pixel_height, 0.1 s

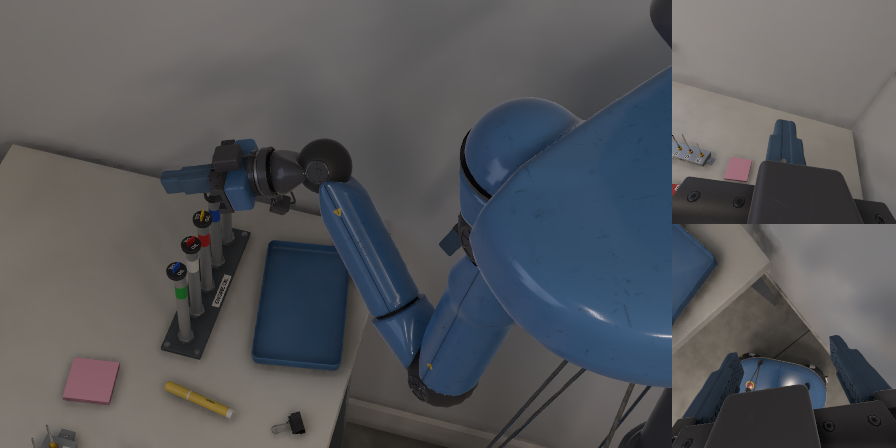R 291 1462 1179, -25 94 24, 69 0 72, 94. L -174 1195 1033, -95 31 11, 11 0 99, 0. Camera 1604, 4 78 63, 100 -5 0

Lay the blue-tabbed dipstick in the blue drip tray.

R467228143 L176191393500505500528
